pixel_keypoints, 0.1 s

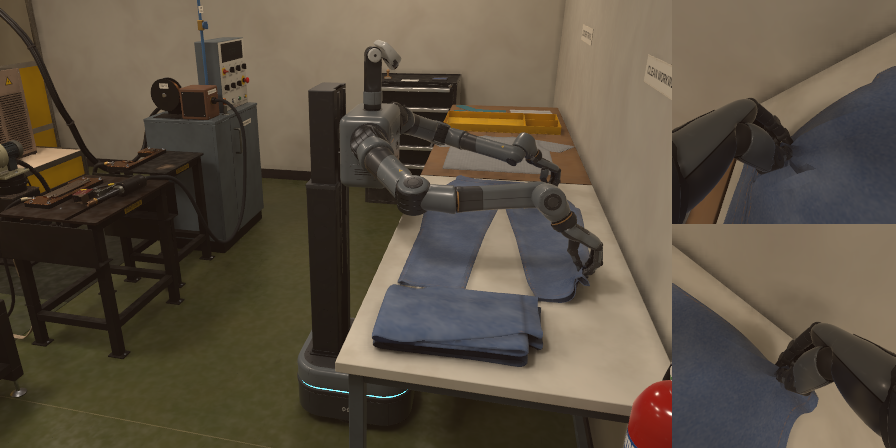R 657 117 1536, 2 93 38, 97 8 -25, 0, tips 17 46 121, 24 58 125, 6 57 124, -13 52 121. L 856 -143 2297, 11 92 39, -99 14 -7, 0, tips 17 -43 121, 24 -57 124, 6 -54 124, -13 -51 121. Base. Camera 1590, -2 -93 -37

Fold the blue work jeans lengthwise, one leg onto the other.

R748499499737560499745561499t504525486i498481492m500492496r500500500 L712397498706441498714439498t504474487i498520491m500508496r500500500 B500500500
